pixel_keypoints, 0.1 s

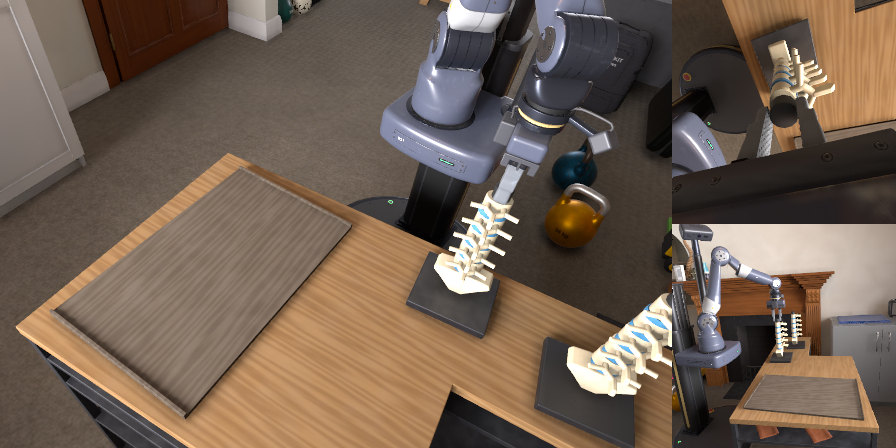R 259 -55 693, -10 68 73, -46 61 -64, 28. Base. Camera 716, 9 -68 -73

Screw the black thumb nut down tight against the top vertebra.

R700347499670442484662448515 B500500500
